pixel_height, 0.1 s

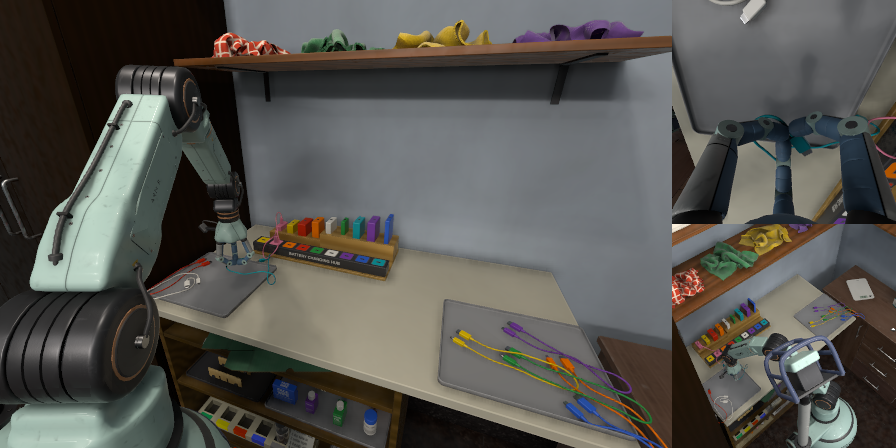R -309 485 808, 0 100 -1, 67 1 74, 4, tips 0 -2 131, 13 7 132, -11 6 130. Base. Camera 551, 0 40 92, 100 0 0

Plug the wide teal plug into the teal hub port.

R236257092499513501496t500502498i496498498m502500499 B500500500
